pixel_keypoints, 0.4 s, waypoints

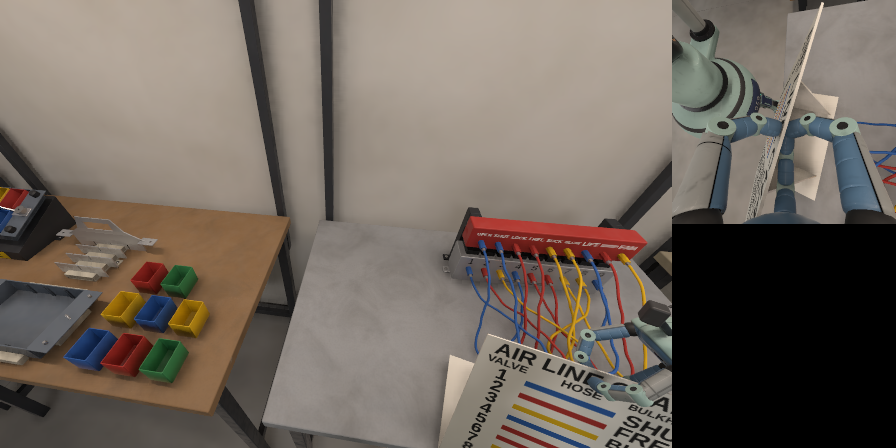R 375 233 407, -68 61 42, 44 -12 89, 0, tips 0 -10 133, 7 4 132, -3 5 132. Base. Camera 1566, 0 -75 -66

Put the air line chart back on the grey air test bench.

R825656591742717566735698593t500518486i477486474m521485475 B500500500
